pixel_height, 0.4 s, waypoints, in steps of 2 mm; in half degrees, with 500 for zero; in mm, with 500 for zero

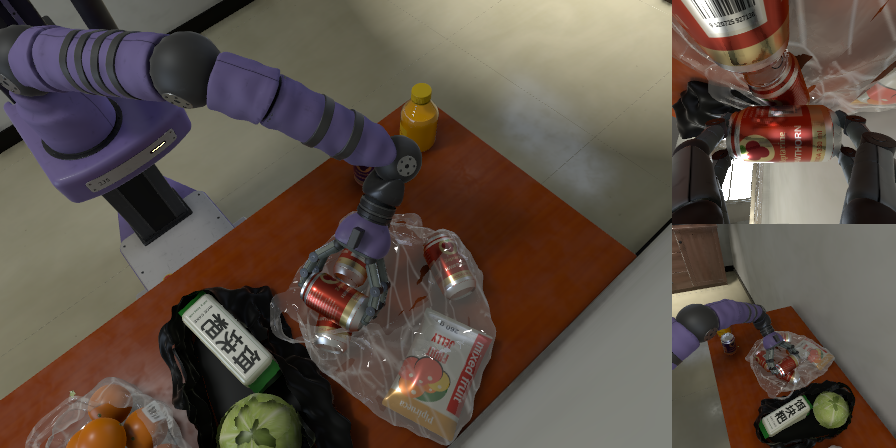R -67 793 296, -42 63 -65, 84 0 -54, 109, tips 18 -62 148, 18 62 147, -18 62 147, -18 -62 147. Camera 1629, -8 87 48, 100 9 0

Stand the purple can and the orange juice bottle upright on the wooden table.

R337294418500500500485t500533500i500446496m500446496r500554495
